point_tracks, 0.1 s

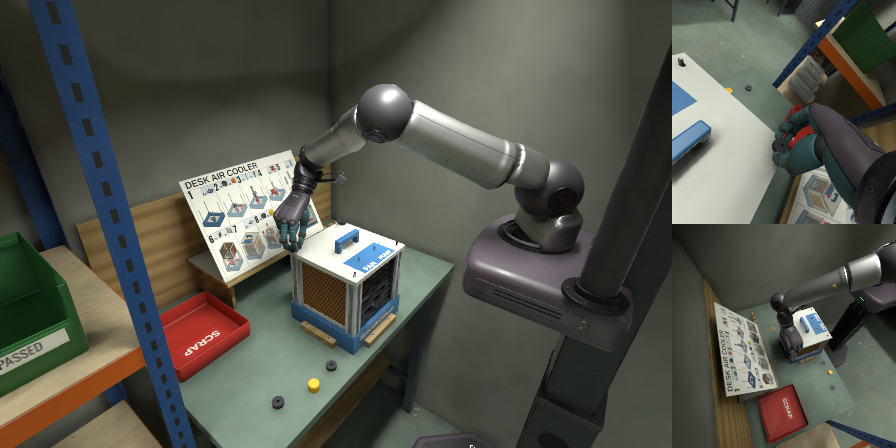R -105 53 955, -1 89 46, -50 39 -77, 19, tips 15 29 124, 24 62 126, 6 64 125, -10 42 56, -22 42 51. Base. Camera 735, 1 -89 -46
0: (293.6, 201.7, 0.901)
1: (299.8, 239.7, 0.971)
2: (291.3, 246.1, 0.940)
3: (0.015, 0.029, 0.124)
4: (0.024, 0.062, 0.126)
5: (0.006, 0.064, 0.125)
6: (-0.010, 0.042, 0.056)
7: (-0.022, 0.042, 0.051)
base: (0.000, 0.000, 0.000)

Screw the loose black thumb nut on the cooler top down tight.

0: (294.2, 201.6, 0.901)
1: (300.1, 242.0, 0.960)
2: (291.5, 243.6, 0.951)
3: (0.019, 0.048, 0.119)
4: (0.022, 0.051, 0.123)
5: (0.006, 0.055, 0.122)
6: (-0.010, 0.043, 0.055)
7: (-0.021, 0.041, 0.052)
